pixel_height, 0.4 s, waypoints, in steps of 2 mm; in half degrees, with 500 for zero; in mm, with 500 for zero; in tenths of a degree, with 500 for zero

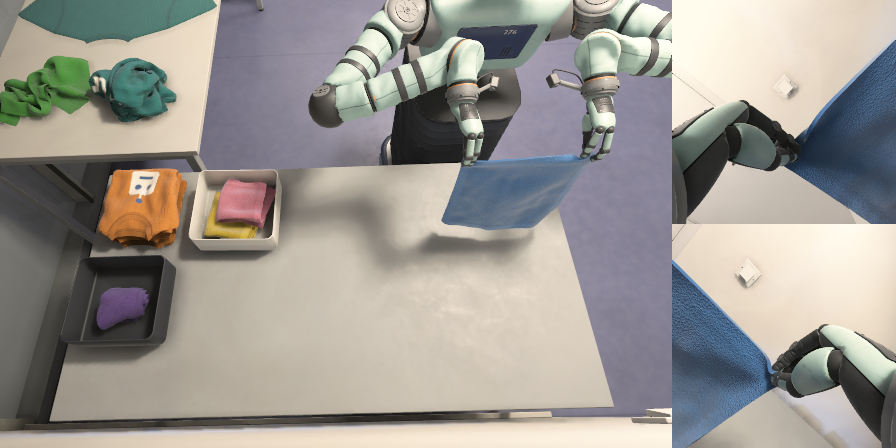R 252 725 483, 2 88 -47, 3 -47 -88, 0, tips 12 37 103, 17 47 105, 4 47 104. L 500 725 492, 2 88 -47, -3 47 88, 0, tips 11 -36 104, 19 -38 104, 2 -47 106. Base. Camera 1797, -3 91 42, 100 3 0

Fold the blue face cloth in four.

R468156537500501500500t502511496i499490496m500496498 L588151536500500500500t503484493i498507497m501508496 B408536499
